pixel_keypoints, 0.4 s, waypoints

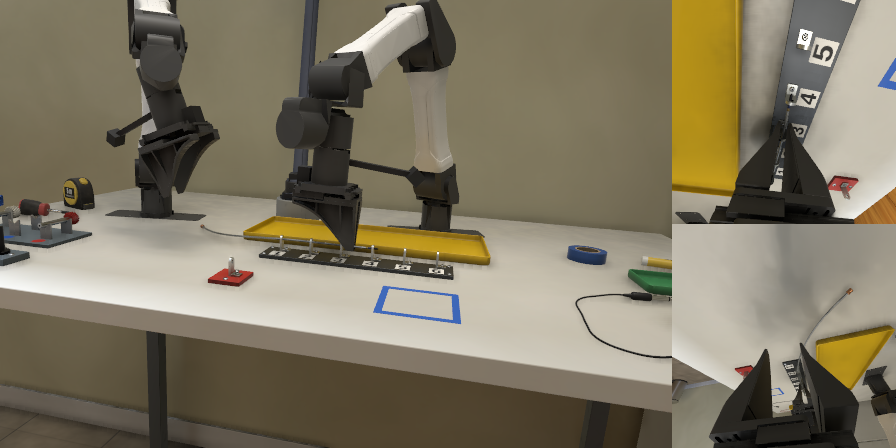R -277 -60 800, 29 95 12, 25 -20 95, 40. L 24 30 751, -9 97 21, -22 18 -96, 10. Camera 210, 5 -98 -20

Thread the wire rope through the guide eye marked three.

R313342502326449501347442501 L531415492518533484522525501
